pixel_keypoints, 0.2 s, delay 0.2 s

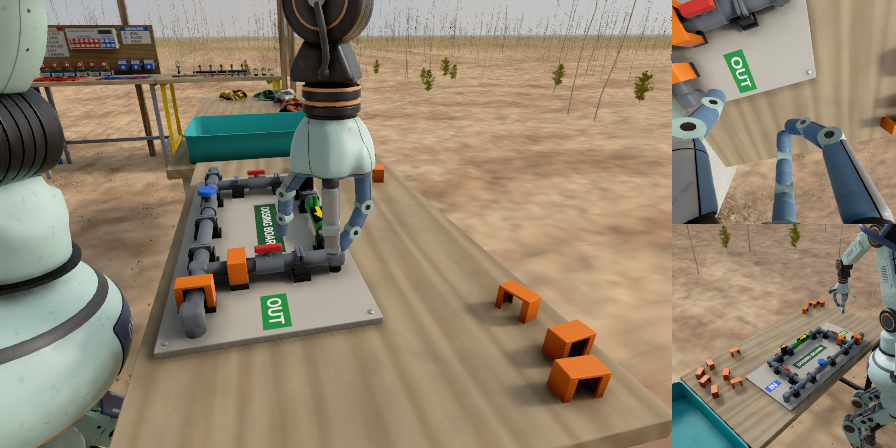R -3 21 471, 1 90 44, 85 22 -48, 49, tips 0 -79 147, 8 5 146, -8 5 146. Base. Camera 1197, -1 -90 -43

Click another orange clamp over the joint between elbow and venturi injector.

R561376475540508507573549447t500499499i500500500m500500500
